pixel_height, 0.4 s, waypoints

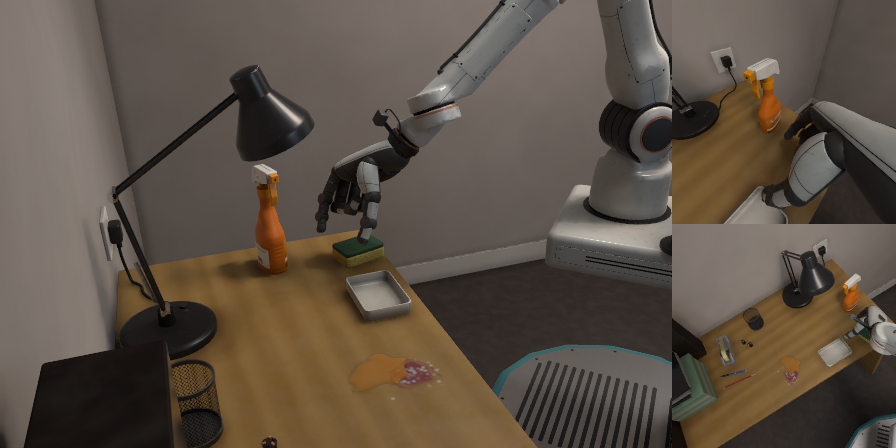R -15 535 1130, -30 86 -42, -66 13 74, 68, tips 21 6 177, 21 127 178, 9 62 105, -14 57 94, -30 56 84. Camera 638, -2 42 91, 100 5 0

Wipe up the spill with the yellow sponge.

R356244088478489500499t500500500i500500500m500500500r500500499l500500499
